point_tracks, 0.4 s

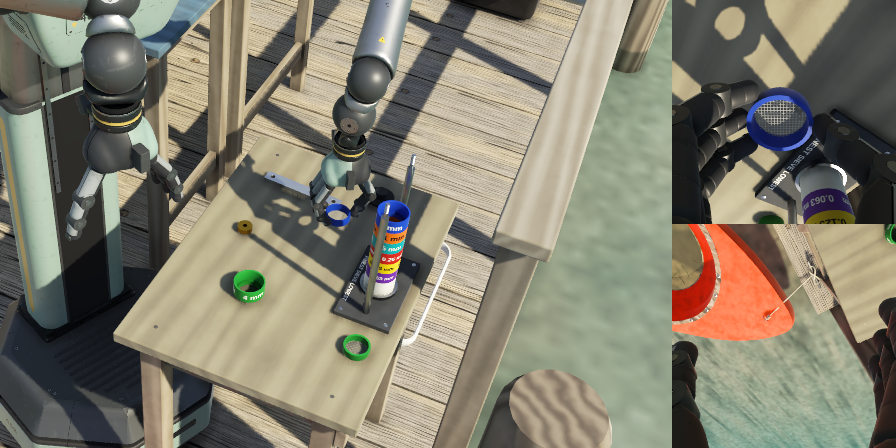R -286 -25 1276, -11 71 70, 72 -42 55, 126, tips 0 -75 145, 23 74 147, 0 74 147, -23 74 147. L 7 -27 1829, -10 71 69, 98 -3 18, 45, tips 0 29 145, 23 -26 146, 0 -33 147, -23 -27 146. Base. Camera 1334, 11 -71 -70
0: (117.5, 134.6, 1.192)
1: (74.0, 227.2, 1.236)
2: (166.1, 182.2, 1.316)
3: (0.000, -0.075, 0.145)
4: (0.023, 0.074, 0.147)
5: (0.000, 0.074, 0.147)
6: (-0.023, 0.074, 0.147)
10: (345.9, 161.9, 1.746)
11: (355.4, 208.8, 1.835)
12: (322.2, 209.6, 1.823)
13: (0.000, 0.029, 0.145)
14: (0.023, -0.026, 0.146)
15: (0.000, -0.033, 0.147)
16: (-0.023, -0.027, 0.146)
base: (0.000, 0.000, 0.000)

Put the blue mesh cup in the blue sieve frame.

0: (117.2, 135.0, 1.192)
1: (73.7, 227.7, 1.235)
2: (165.9, 182.5, 1.316)
10: (353.9, 139.8, 1.654)
11: (359.6, 190.4, 1.742)
12: (332.4, 190.8, 1.733)
14: (0.023, -0.027, 0.147)
15: (0.000, -0.028, 0.146)
16: (-0.023, -0.029, 0.146)
